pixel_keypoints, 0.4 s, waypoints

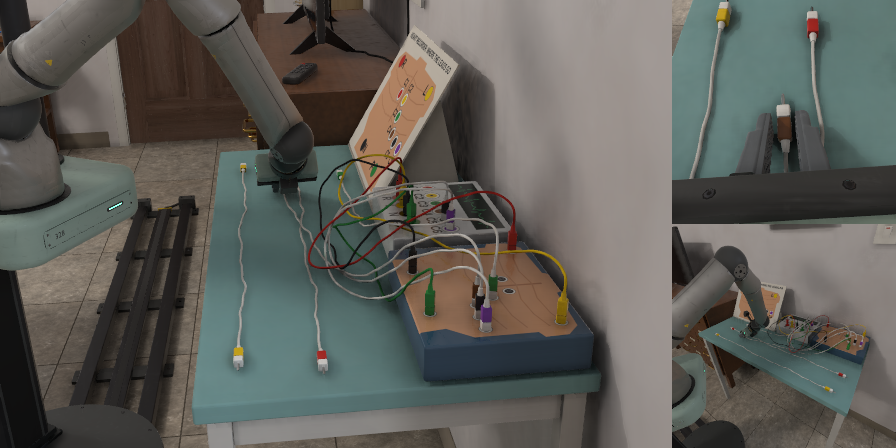R -104 -76 1584, -12 29 95, 98 -10 16, 19. Base. Camera 567, -3 -92 -39

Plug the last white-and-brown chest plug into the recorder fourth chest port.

R450408500442442501451441499 B500500500
